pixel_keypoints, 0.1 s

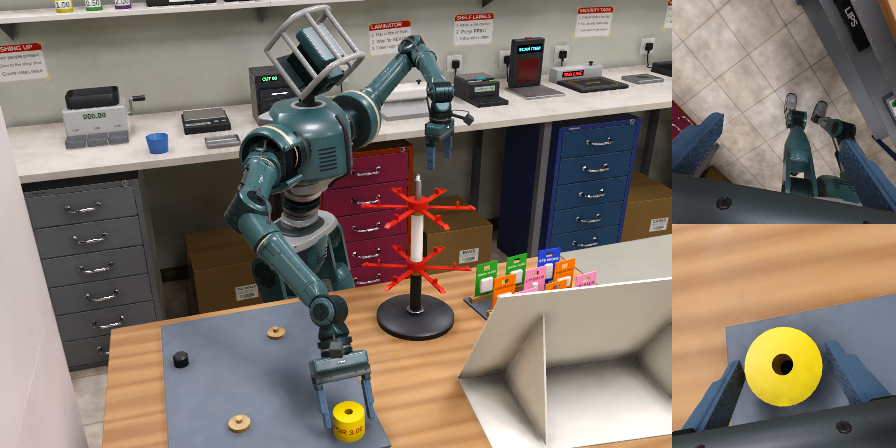R 25 375 1246, 19 97 -17, -95 14 -26, 77. L 317 -197 1970, 3 91 42, -53 37 -76, 110. Base. Camera 907, -3 -91 -42

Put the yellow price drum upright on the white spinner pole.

R500694500533778499489794500 B500500500
